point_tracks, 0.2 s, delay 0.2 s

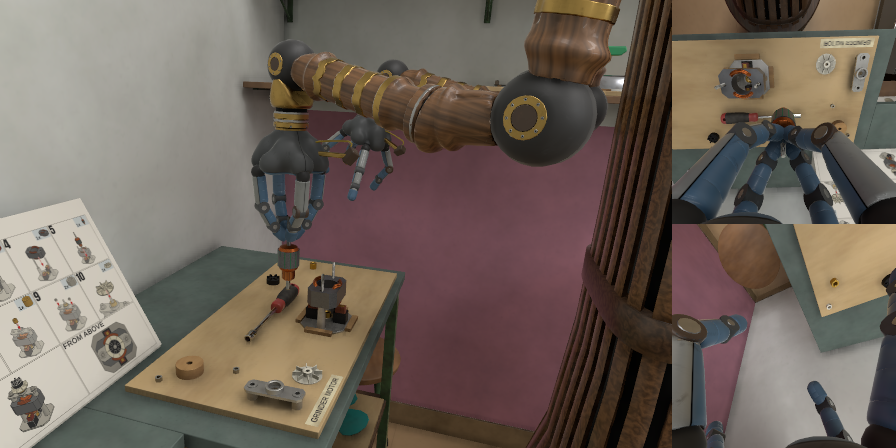R 34 -132 1297, -36 79 50, -93 -31 -19, 118, tips 0 -75 179, 145 0 158, 0 63 179, -146 0 158. L -85 12 861, -5 96 26, 45 26 -85, 1, tips 0 10 178, 12 0 178, 0 -11 178, -10 0 178. Base. Camera 471, 4 -96 -27
0: (365.2, 135.3, 1.238)
1: (371.1, 182.6, 1.310)
2: (323.8, 165.7, 1.285)
3: (0.000, -0.075, 0.179)
4: (0.145, 0.000, 0.158)
5: (0.000, 0.063, 0.179)
6: (-0.146, 0.000, 0.158)
10: (289.1, 163.3, 0.830)
11: (289.6, 231.5, 0.852)
12: (285.2, 228.3, 0.870)
13: (0.000, 0.010, 0.178)
14: (0.012, 0.000, 0.178)
15: (0.000, -0.011, 0.178)
16: (-0.010, 0.000, 0.178)
base: (0.000, 0.000, 0.000)

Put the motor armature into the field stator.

0: (365.3, 135.3, 1.238)
1: (365.3, 180.5, 1.307)
2: (330.0, 167.9, 1.288)
3: (0.000, -0.057, 0.179)
5: (0.000, 0.043, 0.176)
6: (-0.146, 0.000, 0.157)
10: (325.1, 158.6, 0.883)
11: (325.1, 222.8, 0.907)
12: (320.5, 220.1, 0.924)
13: (0.000, -0.007, 0.168)
14: (-0.013, -0.001, 0.161)
15: (0.001, 0.015, 0.161)
16: (0.016, -0.001, 0.161)
